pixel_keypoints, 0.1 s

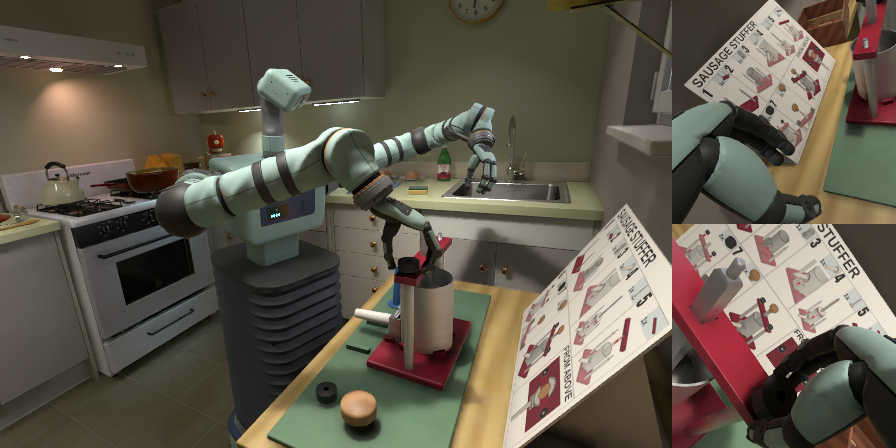R 116 64 579, 4 96 28, 95 5 -31, 39, tips 12 13 105, 18 65 105, 3 65 105. L 352 -93 920, -27 95 18, -27 -25 93, 39, tips 13 -13 104, 18 -65 106, 4 -65 105. Base. Camera 448, -6 -96 -28

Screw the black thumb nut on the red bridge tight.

R572448500553562477591556522t500501500i500500500m500499500 L653374500629441503645447496t500500500i500499500m500499500 B500500500
